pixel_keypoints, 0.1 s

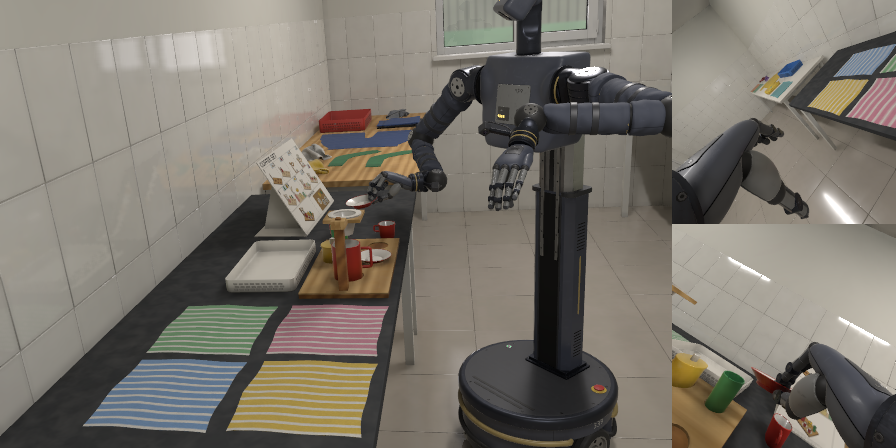R 116 -85 2056, -75 66 5, -65 -72 -26, 0, tips 15 34 123, 23 46 124, 6 48 124, -10 43 56, -22 42 51. L 370 -46 1419, -6 99 10, 54 -5 84, 96, tips 15 12 123, 21 -104 125, 4 -106 126, -13 -106 122, -28 -104 102. Base. Camera 706, -8 -95 -31

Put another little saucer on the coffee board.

R568428491542470488538463488t503526490i494484491m498488491r500500500l501499501 L669387500672467498656469502t500500500i500498500m500500500r500501500l500499499 B500500500
